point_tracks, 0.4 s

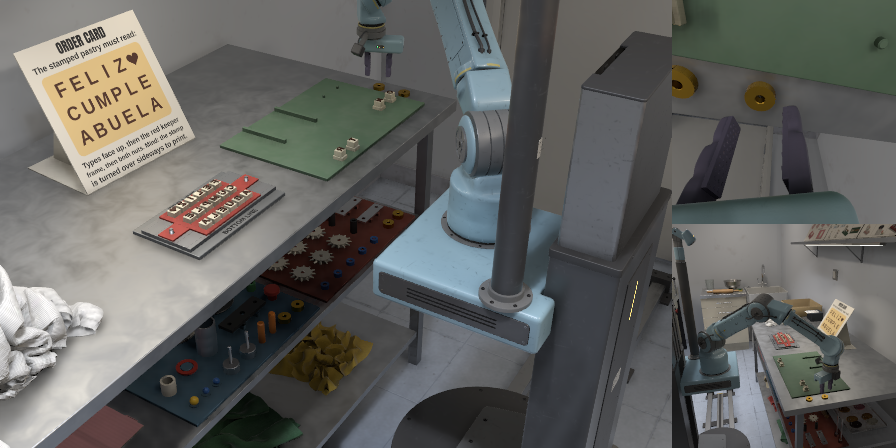R 83 -374 2117, 0 84 54, -99 -8 13, 38. Base. Camera 1739, -1 -84 -55
0: (370.4, 21.5, 2.053)
1: (381.2, 70.0, 2.113)
2: (357.4, 68.6, 2.121)
base: (0.000, 0.000, 0.000)

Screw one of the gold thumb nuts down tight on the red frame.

0: (369.9, 23.1, 2.054)
1: (380.7, 71.4, 2.115)
2: (357.0, 70.0, 2.122)
